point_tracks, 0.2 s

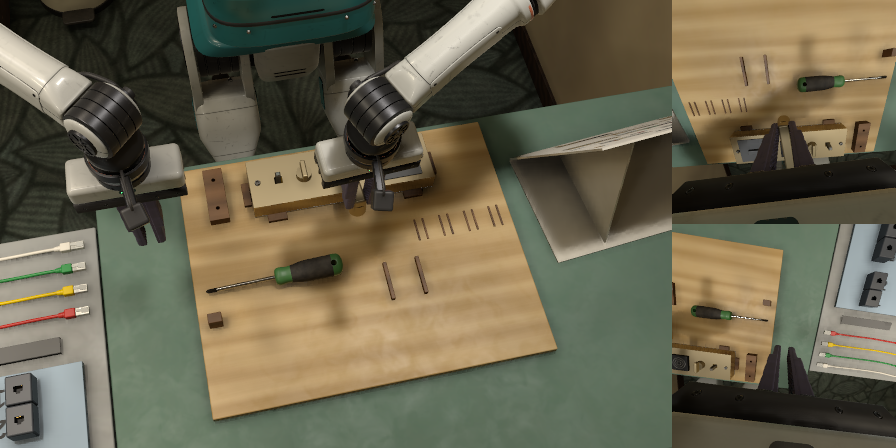R -245 11 1045, -2 46 89, -98 17 -11, 13. L 32 -40 1138, -6 34 94, -96 23 -14, 19. Base. Camera 1904, 3 -45 -89
0: (130.2, 186.2, 0.938)
1: (161.7, 229.3, 1.047)
2: (136.6, 233.6, 1.043)
10: (365.6, 160.8, 1.025)
11: (344.5, 198.4, 1.135)
12: (370.8, 192.1, 1.141)
base: (0.000, 0.000, 0.000)

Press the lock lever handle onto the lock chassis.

0: (130.1, 186.1, 0.938)
1: (161.6, 229.2, 1.047)
2: (136.6, 233.5, 1.043)
10: (328.7, 144.6, 1.027)
11: (314.1, 179.9, 1.139)
12: (334.3, 175.6, 1.143)
